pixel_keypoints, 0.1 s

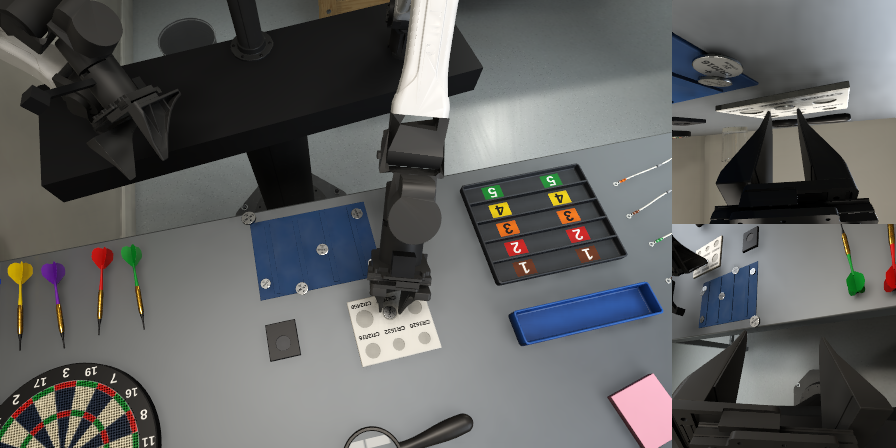R -290 -92 611, 49 79 36, -84 32 44, 75. L 83 123 613, -7 96 27, 100 9 -4, 26. Camera 631, 0 -41 -91

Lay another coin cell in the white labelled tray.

L555493481563609486530604487
